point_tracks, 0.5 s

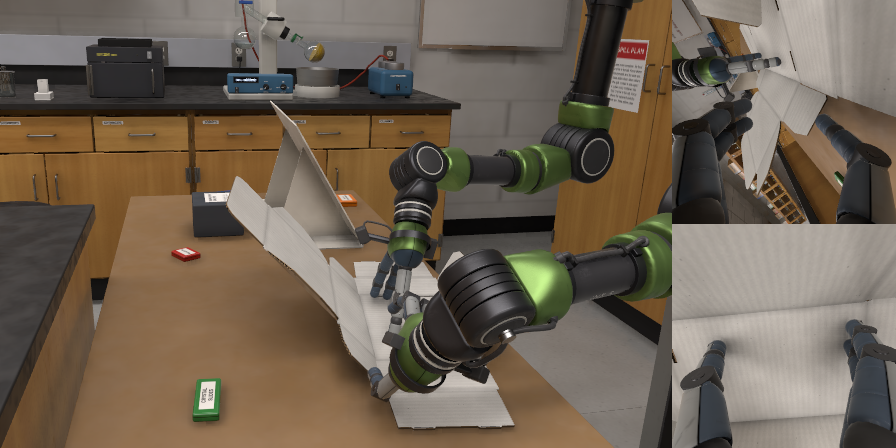R 85 139 1085, -24 93 29, -6 -31 95, 126, tips 0 -76 146, 12 74 147, -12 75 146. L 70 153 857, -21 8 97, -41 90 -16, 70, tips 0 45 146, 12 -43 147, -12 -43 147. Base. Camera 464, 3 -96 -29
0: (406.9, 240.6, 1.051)
1: (393.5, 328.7, 1.016)
2: (381.0, 290.0, 1.155)
3: (0.000, -0.076, 0.146)
4: (0.012, 0.074, 0.147)
5: (-0.012, 0.075, 0.146)
10: (420.3, 352.2, 0.740)
11: (374.9, 374.2, 0.850)
12: (402.7, 309.6, 0.864)
13: (0.000, 0.045, 0.146)
14: (0.012, -0.043, 0.147)
15: (-0.012, -0.043, 0.147)
base: (0.000, 0.000, 0.000)

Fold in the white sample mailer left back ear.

0: (406.8, 250.9, 1.058)
1: (393.9, 337.7, 1.026)
2: (381.4, 300.2, 1.157)
3: (0.000, -0.061, 0.151)
5: (-0.012, 0.037, 0.153)
10: (397.4, 332.0, 0.775)
11: (361.4, 350.7, 0.890)
12: (397.3, 293.7, 0.899)
